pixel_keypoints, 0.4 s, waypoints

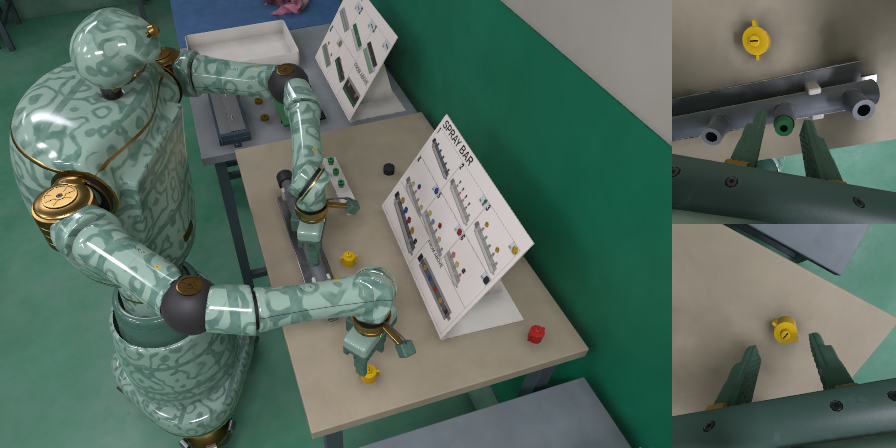R 66 258 1063, 3 69 72, -57 60 -56, 52. L -45 61 1235, 3 69 73, -14 72 -68, 36. Base. Camera 1023, -3 -69 -72

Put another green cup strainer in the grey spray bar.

R534645500 L478460499479531499483504499 B500500500
